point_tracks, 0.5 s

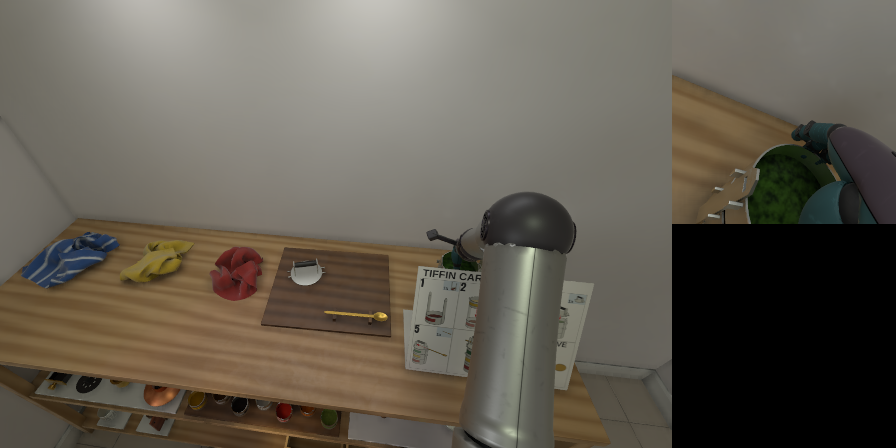R 360 129 947, -3 75 67, 42 -59 68, 96, tips 0 -6 122, 23 123 115, 3 115 124, -14 114 119, -28 116 94. Base. Camera 876, 0 -75 -67
0: (464.5, 237.0, 0.868)
1: (449.3, 278.7, 0.908)
2: (455.6, 252.6, 0.987)
3: (0.000, -0.006, 0.122)
4: (0.023, 0.123, 0.115)
5: (0.003, 0.115, 0.124)
6: (-0.014, 0.114, 0.119)
7: (-0.028, 0.116, 0.094)
base: (0.000, 0.000, 0.000)

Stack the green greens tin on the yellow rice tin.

0: (463.4, 240.0, 0.875)
1: (448.4, 281.1, 0.915)
2: (454.7, 255.1, 0.994)
3: (-0.001, 0.007, 0.125)
5: (0.003, 0.108, 0.125)
6: (-0.014, 0.108, 0.121)
7: (-0.029, 0.116, 0.093)
